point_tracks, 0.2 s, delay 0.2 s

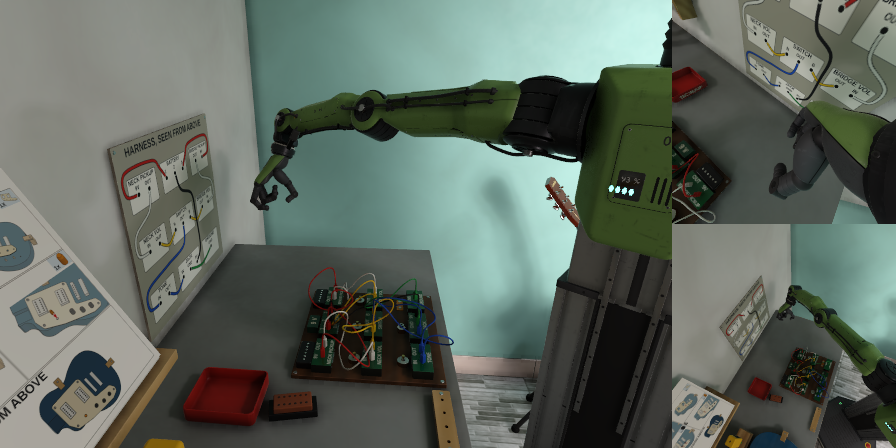R -151 -43 1132, 33 93 15, -94 34 -5, 29, tips 16 16 107, 16 77 108, 6 43 74, -10 40 66. Base. Camera 1412, -2 -92 -38
0: (261.8, 163.3, 1.113)
1: (286.7, 203.6, 1.133)
2: (269.1, 209.8, 1.131)
3: (0.016, 0.016, 0.107)
4: (0.016, 0.077, 0.108)
5: (0.006, 0.043, 0.074)
6: (-0.010, 0.040, 0.066)
base: (0.000, 0.000, 0.000)

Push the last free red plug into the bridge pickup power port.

done
